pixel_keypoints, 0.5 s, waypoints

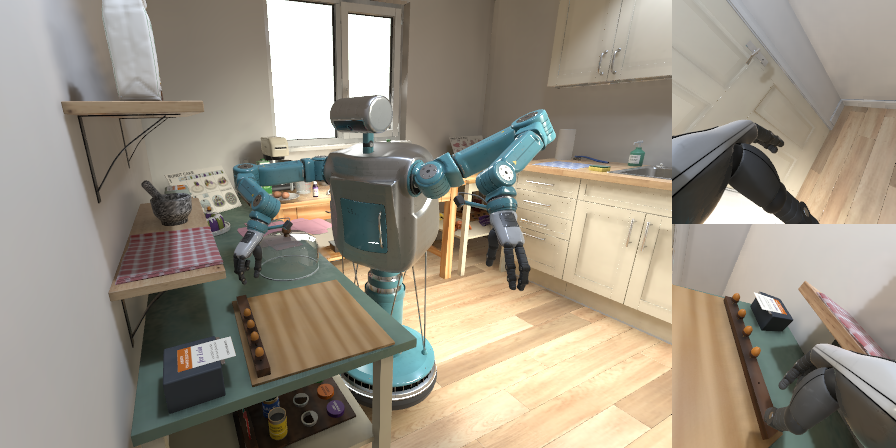R -255 158 1019, 3 95 30, -56 26 -79, 18, tips 15 23 124, 15 70 125, 6 43 74. L 377 110 778, 3 95 30, -4 -30 95, 96, tips 15 12 123, 21 -106 124, 4 -106 125. Base. Camera 556, -2 -95 -30

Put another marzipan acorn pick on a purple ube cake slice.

R405550395413607398405615400t500500500i500500500m500500500 L670495500651555500677588500
